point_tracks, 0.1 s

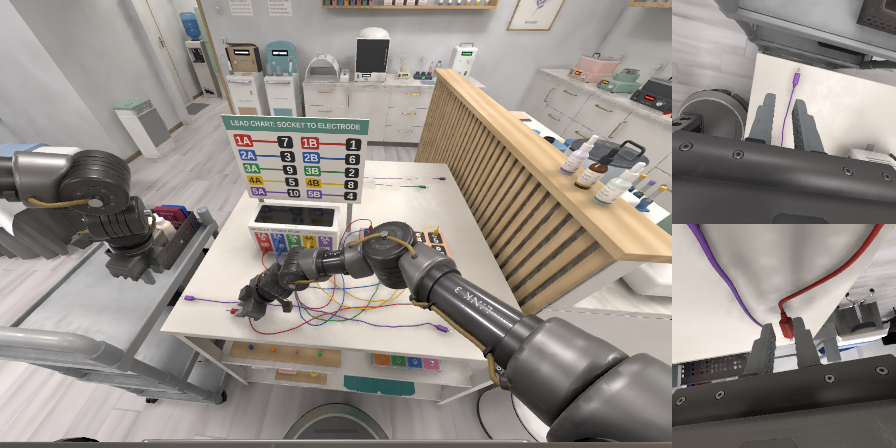R -289 257 679, -69 53 49, 5 71 -70, 22. L -455 126 558, -26 67 70, 8 -70 71, 21. Base. Head 0 45. Camera 692, 0 -71 -71
0: (260.7, 292.7, 0.620)
1: (241.5, 301.1, 0.694)
2: (238.0, 314.5, 0.664)
10: (135.2, 244.7, 0.475)
11: (157.8, 266.7, 0.573)
12: (147.0, 280.9, 0.544)
base: (0.000, 0.000, 0.000)
head: (0.000, 0.787)

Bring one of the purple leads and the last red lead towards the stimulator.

0: (260.9, 292.5, 0.620)
1: (241.6, 300.5, 0.694)
2: (237.9, 314.8, 0.663)
10: (135.3, 244.7, 0.475)
11: (157.9, 266.7, 0.573)
12: (147.1, 280.9, 0.544)
head: (0.002, 0.786)
